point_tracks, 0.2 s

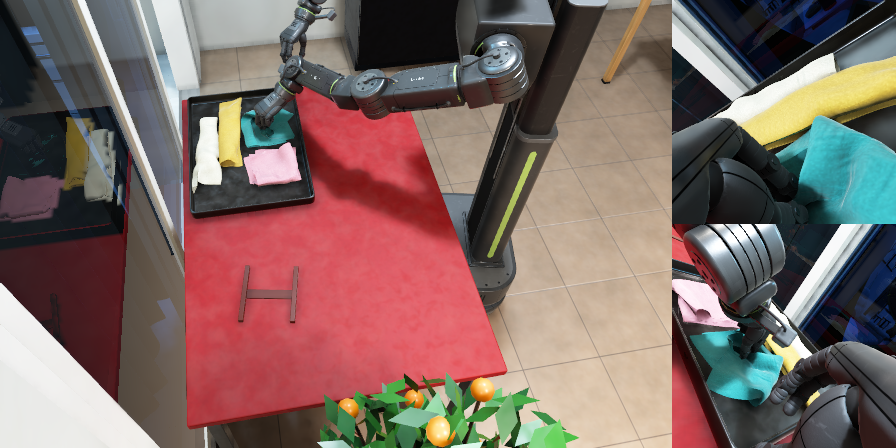R -123 -496 1657, -3 79 62, -70 43 -58, 30, tips 12 18 104, 20 61 105, 5 61 105, -9 34 56, -18 33 50. L -214 -295 1626, -15 61 78, 83 -35 44, 0, tips 12 -29 105, 19 -41 105, 7 -41 106, -8 -35 48, -18 -34 43. Base. Camera 1161, 1 -59 -81
0: (293.4, 19.2, 1.583)
1: (300.2, 57.3, 1.671)
2: (288.2, 61.5, 1.643)
3: (0.012, 0.018, 0.104)
4: (0.020, 0.061, 0.105)
5: (0.005, 0.061, 0.105)
6: (-0.009, 0.034, 0.056)
7: (-0.018, 0.033, 0.050)
10: (265.1, 91.9, 1.532)
11: (265.9, 123.0, 1.630)
12: (260.0, 124.9, 1.622)
13: (0.012, -0.029, 0.105)
14: (0.019, -0.041, 0.105)
15: (0.007, -0.041, 0.106)
16: (-0.008, -0.035, 0.048)
17: (-0.018, -0.034, 0.043)
base: (0.000, 0.000, 0.000)

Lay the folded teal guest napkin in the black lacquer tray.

0: (293.5, 19.1, 1.583)
1: (300.2, 57.3, 1.671)
2: (288.2, 61.5, 1.643)
3: (0.013, 0.018, 0.104)
7: (-0.017, 0.033, 0.050)
10: (263.2, 91.9, 1.525)
11: (264.3, 122.8, 1.624)
12: (258.0, 124.3, 1.616)
13: (0.014, -0.046, 0.100)
14: (0.018, -0.034, 0.102)
15: (0.005, -0.034, 0.102)
16: (-0.009, -0.036, 0.047)
